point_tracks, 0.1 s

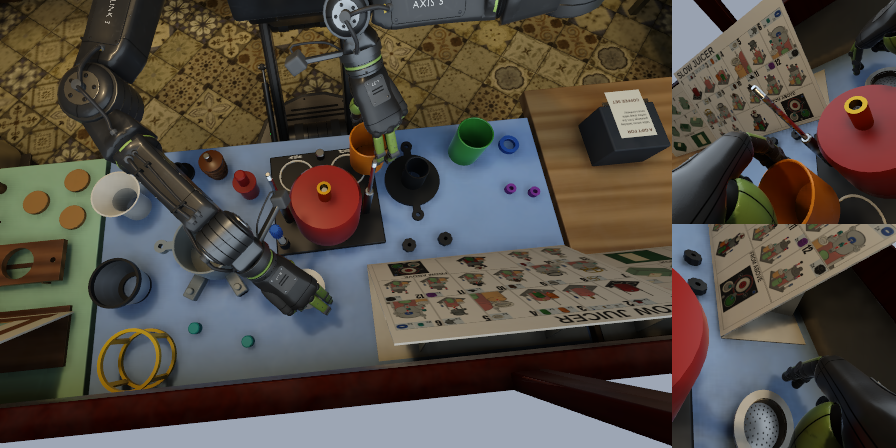R -65 124 687, 2 29 96, 81 55 -19, 96, tips 15 -10 123, 24 104 125, 6 104 125, -10 40 66, -21 39 60. L 62 -156 656, 1 28 96, -52 -82 25, 68, tips 15 -5 124, 24 -89 125, 6 -89 125, -10 -42 56, -22 -42 51. Base. Camera 1513, -2 -29 -96
0: (293.7, 277.2, 0.573)
1: (278.6, 269.1, 0.698)
2: (325.8, 303.8, 0.677)
3: (0.015, -0.010, 0.123)
4: (0.024, 0.104, 0.125)
5: (0.006, 0.104, 0.125)
6: (-0.010, 0.040, 0.066)
7: (-0.021, 0.039, 0.060)
10: (374.2, 99.6, 0.541)
11: (355.3, 122.0, 0.667)
12: (381.1, 157.8, 0.645)
13: (0.015, -0.005, 0.124)
14: (0.024, -0.089, 0.125)
15: (0.006, -0.089, 0.125)
16: (-0.010, -0.042, 0.056)
17: (-0.022, -0.042, 0.051)
base: (0.000, 0.000, 0.000)

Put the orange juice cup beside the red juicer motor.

0: (293.6, 277.1, 0.573)
1: (278.5, 269.1, 0.699)
2: (325.7, 303.7, 0.677)
3: (0.015, -0.009, 0.124)
6: (-0.010, 0.040, 0.065)
10: (353.6, 109.9, 0.577)
11: (340.3, 132.0, 0.701)
12: (361.5, 159.7, 0.684)
13: (0.016, -0.025, 0.123)
14: (0.023, -0.080, 0.125)
15: (0.006, -0.079, 0.124)
16: (-0.011, -0.042, 0.056)
17: (-0.021, -0.041, 0.052)
